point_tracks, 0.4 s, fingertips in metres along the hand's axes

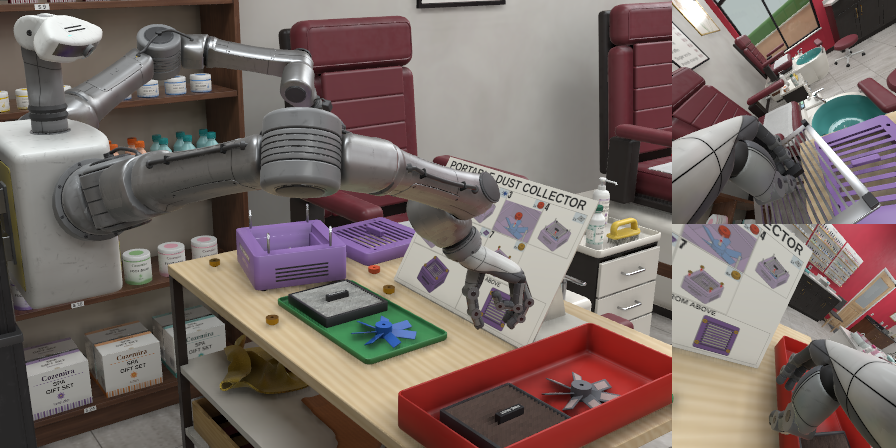R 269 161 1350, 3 95 31, 99 -7 12, 37, tips 14 24 134, 26 77 136, 7 77 136, -11 43 72. L -11 -158 2003, 1 95 31, -60 25 -76, 7, tips 16 -37 134, 25 -60 135, 8 -59 134, -11 -47 60. Base. Camera 669, -1 -95 -31
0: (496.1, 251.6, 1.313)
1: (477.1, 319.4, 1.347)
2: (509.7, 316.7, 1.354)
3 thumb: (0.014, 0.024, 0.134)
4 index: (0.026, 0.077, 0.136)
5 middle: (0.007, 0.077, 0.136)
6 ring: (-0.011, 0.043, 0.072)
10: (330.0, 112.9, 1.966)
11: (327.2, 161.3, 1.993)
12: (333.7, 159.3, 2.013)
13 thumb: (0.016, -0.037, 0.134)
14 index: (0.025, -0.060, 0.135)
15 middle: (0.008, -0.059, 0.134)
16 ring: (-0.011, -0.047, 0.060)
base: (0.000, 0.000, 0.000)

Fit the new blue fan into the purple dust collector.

0: (444.4, 241.1, 1.371)
1: (427.4, 307.4, 1.399)
2: (456.6, 302.8, 1.417)
5 middle: (0.007, 0.076, 0.135)
6 ring: (-0.011, 0.043, 0.071)
10: (330.0, 112.7, 1.966)
11: (328.1, 160.8, 1.995)
12: (332.9, 159.3, 2.011)
13 thumb: (0.014, -0.057, 0.127)
14 index: (0.024, -0.053, 0.132)
15 middle: (0.006, -0.049, 0.128)
16 ring: (-0.011, -0.046, 0.060)
